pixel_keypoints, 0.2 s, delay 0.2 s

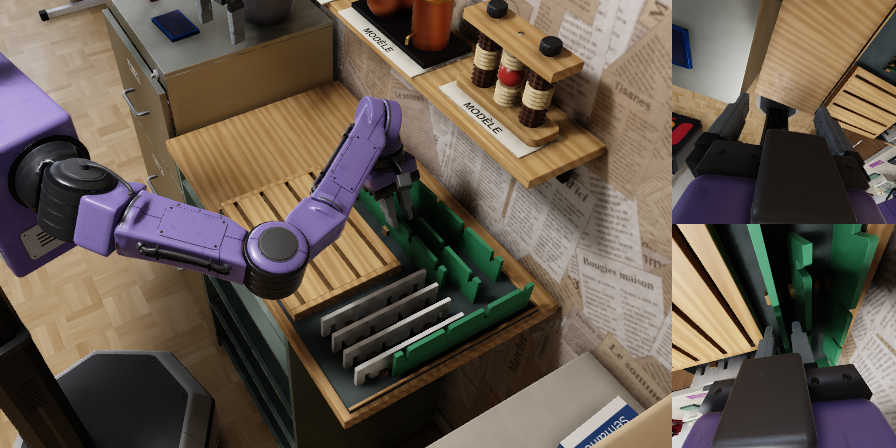R 119 -16 1289, 24 77 60, 85 -46 25, 24. L -228 -394 1356, 0 67 74, 69 53 -49, 94. Base. Camera 1019, 0 -67 -74

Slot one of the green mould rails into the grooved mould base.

R556414513552501508570487511 L378130500 B500500500
